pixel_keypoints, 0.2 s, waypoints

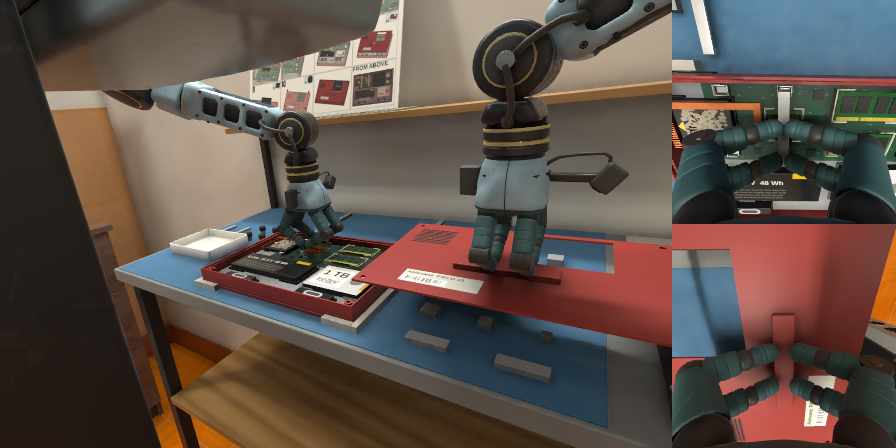R 194 57 404, 11 95 30, -57 31 -76, 9, tips 19 -13 108, 19 13 109, -19 13 109, -19 -13 109. L -44 46 694, 11 95 30, 82 8 -56, 0, tips 19 8 109, 19 -9 109, -19 -9 109, -19 8 109. Base. Camera 1073, -11 -95 -30

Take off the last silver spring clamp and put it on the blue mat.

R676415499673569491669580508t500516485i500478478m500478478r500522475 L469427504481519506474518502t500493495i500509493m500509493r500492494 B500500500
